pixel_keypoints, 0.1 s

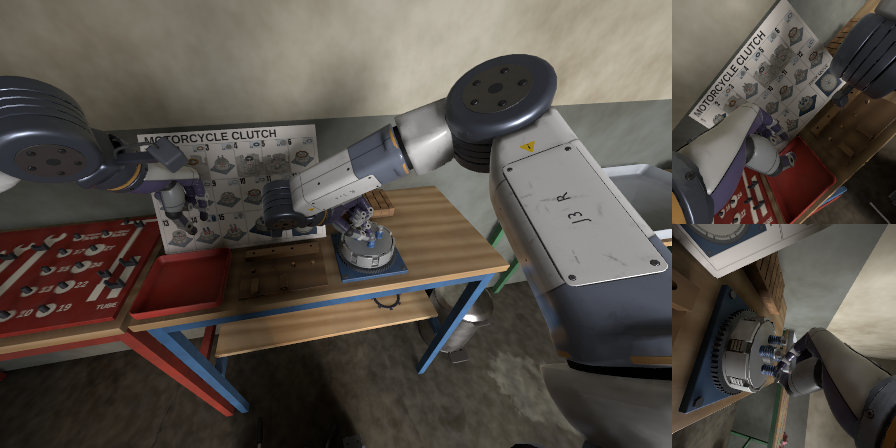R 75 22 543, 74 61 28, 30 -68 67, 0, tips 17 39 123, 16 55 125, 7 45 63, -10 43 56, -22 42 51. L -252 -5 425, 0 76 66, -9 65 -75, 11, tips 15 -28 124, 15 -66 126, 7 -43 74, -10 -40 66, -22 -39 59. Base. Camera 1306, 0 -76 -65

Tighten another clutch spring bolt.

R494465501532518500534509500t506529485i506471483m500500500r500500500l500500500 L330402499356504494367485504t500500500i500500500m500500500r500500500l501500500 B500500500
